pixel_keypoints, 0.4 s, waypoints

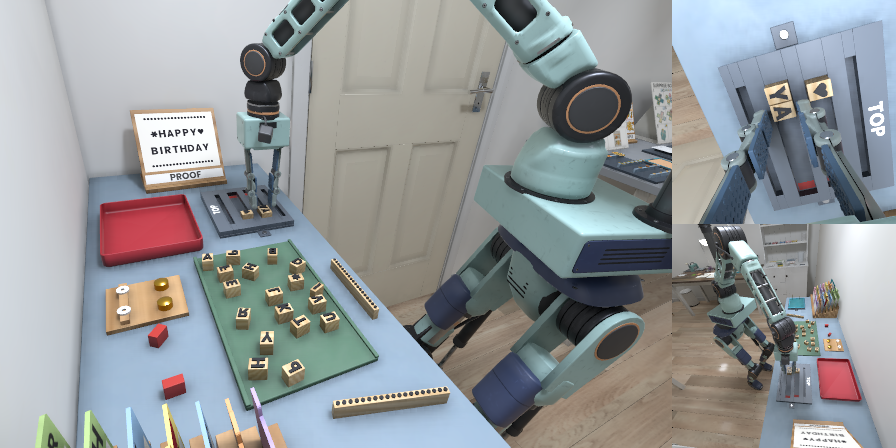R -163 -60 854, -10 87 48, -88 15 -45, 30. Base. Camera 427, 9 -87 -48

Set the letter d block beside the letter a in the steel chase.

R433375429442456435422461433 B500500500
